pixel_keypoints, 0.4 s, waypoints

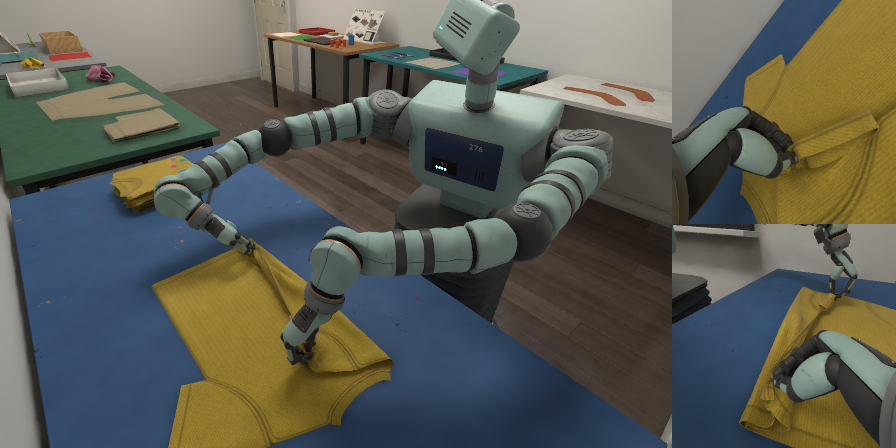R -209 48 883, 49 40 77, 58 51 -64, 0, tips 11 39 101, 16 46 104, 4 47 104. L -51 223 640, 14 74 66, 76 -51 40, 0, tips 14 -36 103, 19 -47 105, 4 -44 103. Base. Camera 582, 0 -82 -57

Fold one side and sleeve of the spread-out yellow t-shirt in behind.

R378505510416525509419532509t505521488i501484492m501491496 L455632504476684504467695505t502476487i498519491m500506497
